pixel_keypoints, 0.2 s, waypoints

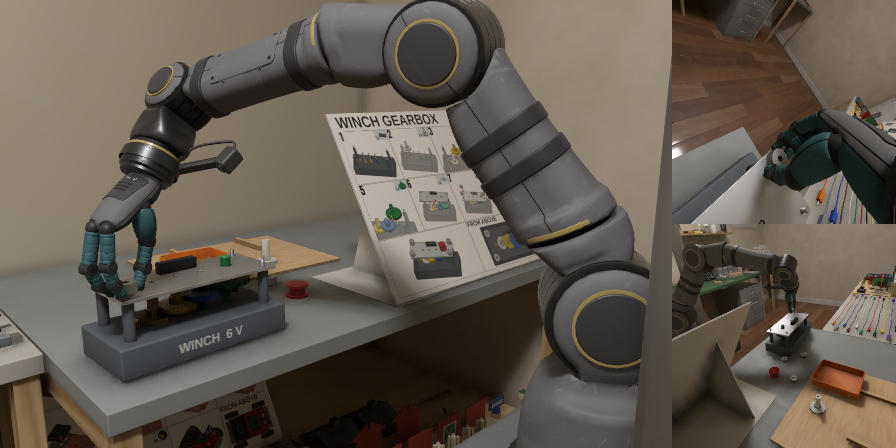R -219 63 633, 1 98 21, -53 18 -83, 16, tips 13 25 104, 20 53 105, 4 53 105. Base. Camera 290, -1 -98 -20

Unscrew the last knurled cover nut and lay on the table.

R281418499311587479271591517t499498499i500503500m500503500 B500500500
